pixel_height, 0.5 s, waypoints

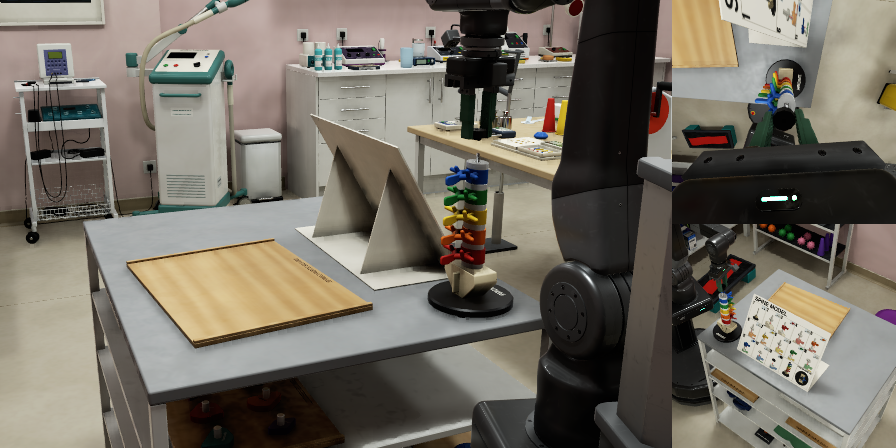R 234 221 1277, -1 100 0, 84 1 54, 31. Base. Camera 528, 0 29 96, 100 0 0

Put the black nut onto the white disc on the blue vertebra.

R478139291500500499491
